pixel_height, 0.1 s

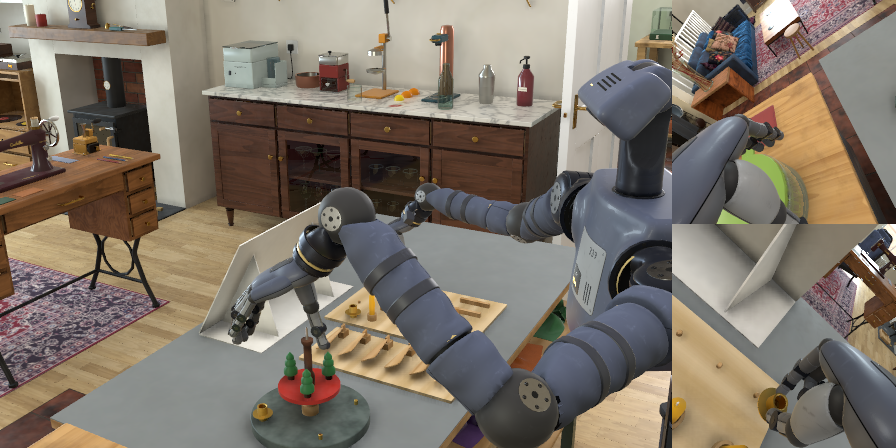R 120 860 2014, 0 100 0, -91 0 42, 6, tips 16 30 124, 16 60 125, 7 44 69, -10 40 61, -21 39 55. L -89 539 1012, 0 100 0, 94 0 -35, 96, tips 15 12 123, 21 -106 124, 4 -106 125, -13 -107 122, -28 -104 102. Base. Camera 930, -1 35 94, 100 3 0

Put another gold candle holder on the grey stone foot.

R385253109500497500494t501514496i503487495m500500498r500500498l501500499 L283334392 B500500500
